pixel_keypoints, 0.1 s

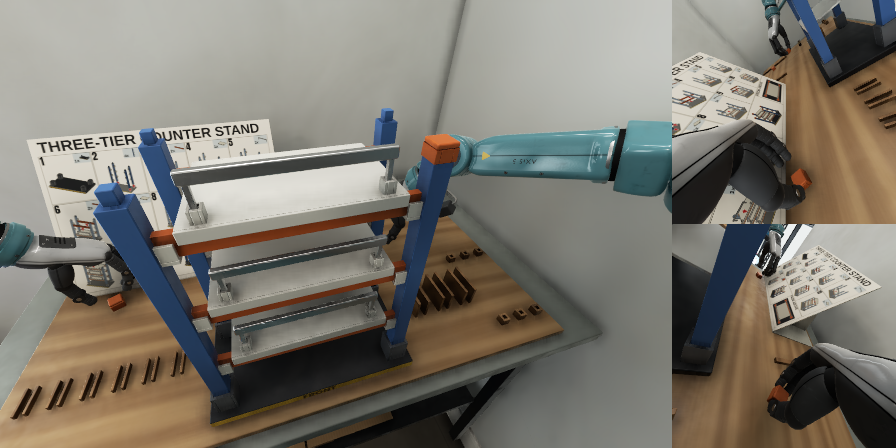R 95 28 593, 0 79 62, -93 -22 29, 17, tips 16 32 123, 21 64 125, 4 64 125. L -413 120 500, 0 79 61, -75 41 -52, 38, tips 15 -20 124, 22 -73 125, 4 -73 125. Base. Head -16 38. Camera 1279, 0 -79 -61

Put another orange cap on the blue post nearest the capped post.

R551410419550494432540491424t501514495i500490497m500495498 L234523500252611497293584503t500500500i500500500m500500500 B500500500
